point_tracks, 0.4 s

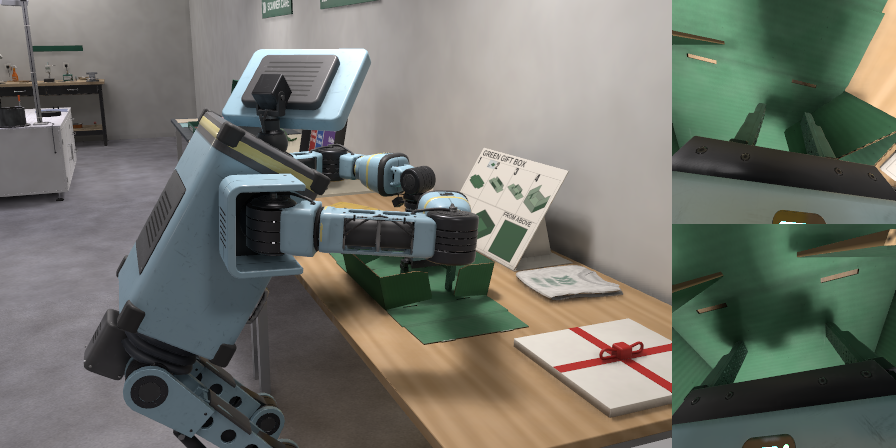R 222 159 1589, -3 92 40, -95 10 -30, 110. L 216 86 1746, 1 96 27, 95 -10 31, 50. Base. Camera 1404, -1 -96 -27
0: (429.9, 243.4, 1.541)
1: (449.2, 284.3, 1.608)
2: (401.2, 291.0, 1.569)
10: (416.2, 211.7, 1.714)
11: (426.9, 253.3, 1.757)
12: (403.2, 256.2, 1.735)
base: (0.000, 0.000, 0.000)

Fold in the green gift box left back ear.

0: (429.6, 249.5, 1.545)
1: (449.0, 289.8, 1.612)
2: (401.1, 296.8, 1.573)
10: (409.5, 210.4, 1.731)
11: (420.2, 251.7, 1.774)
12: (396.7, 254.5, 1.752)
